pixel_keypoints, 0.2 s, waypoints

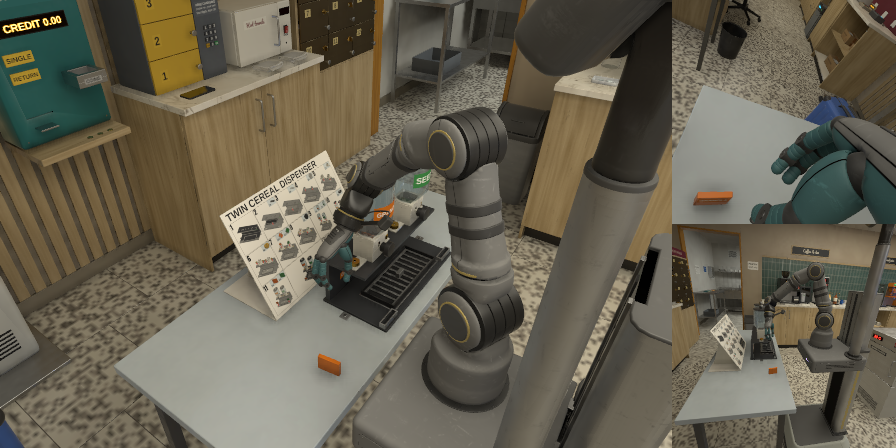R 2 117 982, 16 89 43, -89 32 -32, 29, tips 13 19 105, 17 60 106, 4 61 105. Base. Camera 887, -1 -82 -57

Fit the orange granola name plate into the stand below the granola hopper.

R484551518506613524486632512t500500500i500500500m500500500 B500500500
